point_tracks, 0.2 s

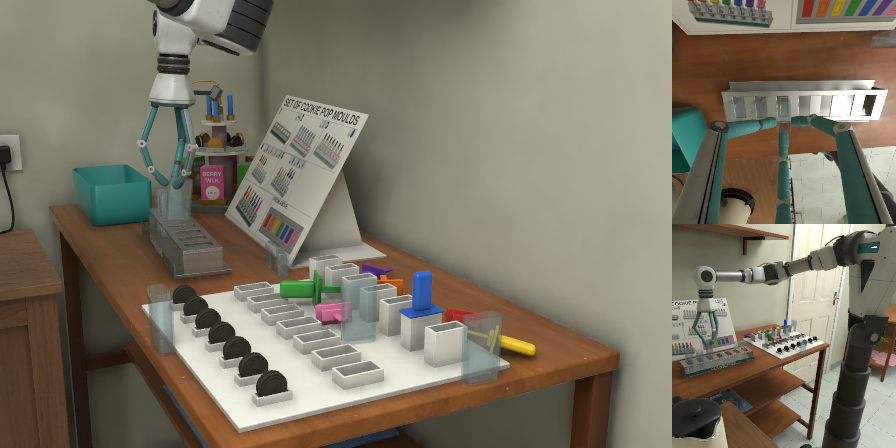R -315 -81 1506, -7 98 21, -14 20 -97, 16, tips 0 -18 199, 15 8 199, -8 4 197. Base. Camera 419, 0 -97 -25
0: (171.2, 117.3, 1.481)
1: (172.8, 179.3, 1.523)
2: (166.2, 182.0, 1.488)
3: (0.000, -0.018, 0.199)
4: (0.015, 0.008, 0.199)
5: (-0.008, 0.004, 0.197)
base: (0.000, 0.000, 0.000)

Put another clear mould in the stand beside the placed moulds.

0: (160.2, 120.5, 1.475)
1: (167.1, 182.7, 1.515)
2: (163.2, 184.9, 1.494)
3: (0.000, -0.007, 0.196)
4: (0.005, -0.005, 0.194)
5: (-0.007, 0.002, 0.196)
